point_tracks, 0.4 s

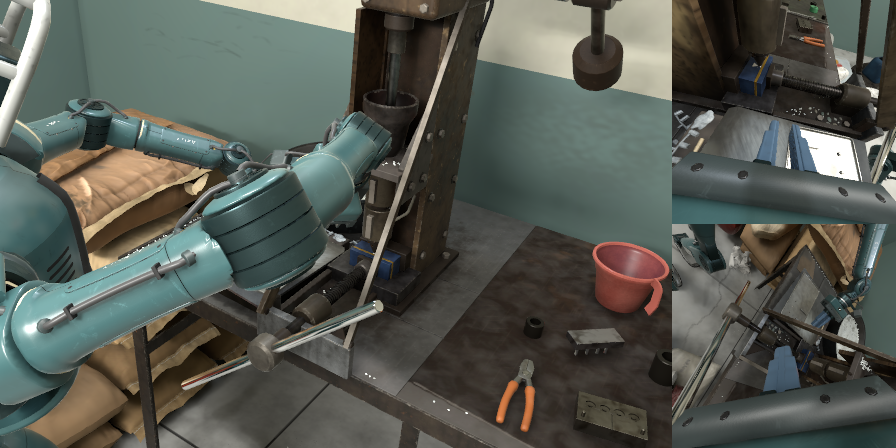R -31 -14 975, -30 42 86, -19 -91 38, 0. L -83 19 1353, 65 76 -7, -54 39 -75, 16. Base. Camera 800, 6 -87 -49
0: (338.7, 175.9, 0.872)
1: (316.0, 220.0, 0.971)
2: (313.7, 208.2, 0.979)
10: (259.6, 189.5, 1.362)
11: (290.9, 235.5, 1.340)
12: (300.9, 228.7, 1.367)
base: (0.000, 0.000, 0.000)

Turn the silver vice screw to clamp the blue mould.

0: (338.4, 175.8, 0.871)
1: (315.8, 219.8, 0.971)
2: (313.5, 208.0, 0.978)
10: (259.4, 189.3, 1.362)
11: (290.7, 235.4, 1.340)
12: (300.7, 228.5, 1.367)
base: (-0.069, -0.049, 0.023)
